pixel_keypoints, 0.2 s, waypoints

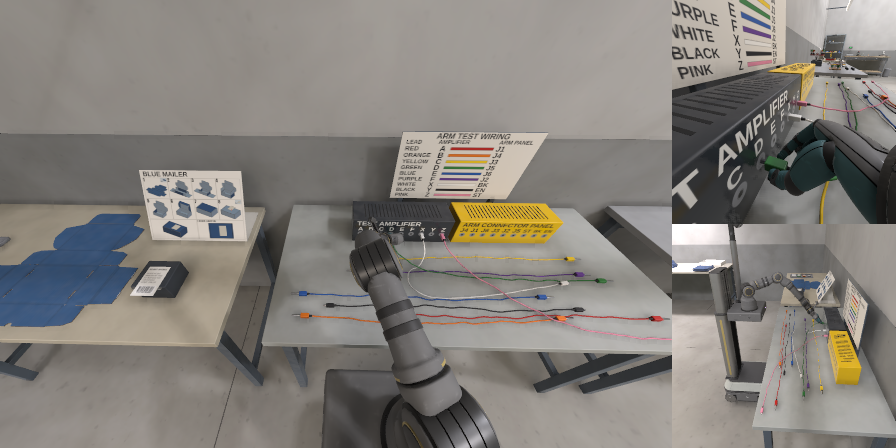R 226 55 953, 3 3 100, 100 3 -3, 6, tips 12 27 103, 13 55 105, 5 37 53. Base. Camera 761, 0 -71 -70

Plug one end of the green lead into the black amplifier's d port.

R562522498550519498559520498t501497501i500500501m500499505 B500500500
